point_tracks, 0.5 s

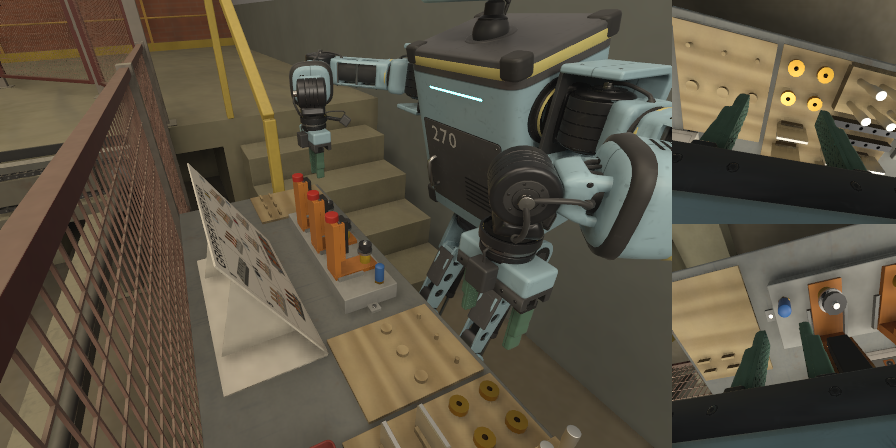R -51 -148 992, 4 85 52, 40 46 -79, 32. L 216 133 501, 5 85 53, 40 47 -79, 70. Base. Camera 546, -4 -85 -52
0: (313.3, 127.0, 0.930)
1: (313.3, 166.7, 1.013)
2: (320.1, 173.1, 0.972)
10: (505.1, 248.6, 0.438)
11: (513.6, 341.0, 0.466)
12: (466.3, 297.6, 0.537)
base: (0.000, 0.000, 0.000)

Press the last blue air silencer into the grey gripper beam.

0: (307.4, 82.7, 0.893)
1: (305.1, 125.7, 0.992)
2: (316.9, 134.6, 0.921)
10: (505.2, 248.6, 0.438)
11: (513.7, 341.0, 0.466)
12: (466.4, 297.6, 0.537)
